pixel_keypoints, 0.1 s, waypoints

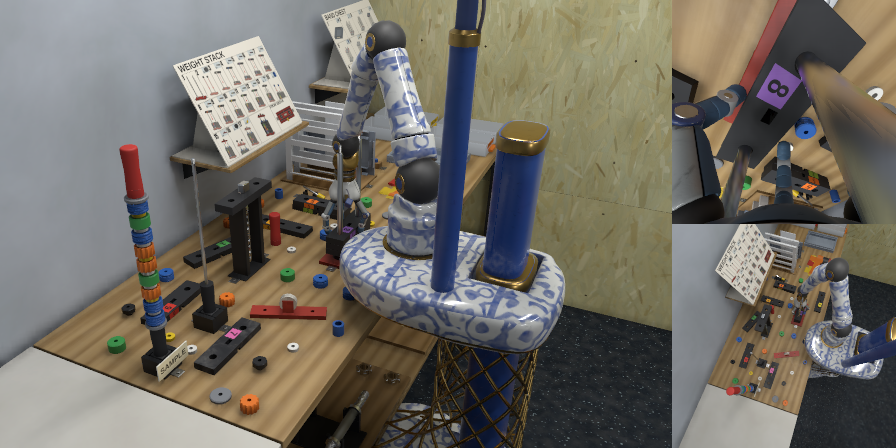R 22 4 1874, -2 88 47, -92 -20 34, 88, tips 0 -52 147, 45 26 147, -45 26 146. Base. Camera 955, 0 -89 -46

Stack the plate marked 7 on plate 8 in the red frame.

R508439497529503494486489500t500484500i514508500m486508501 B500500500
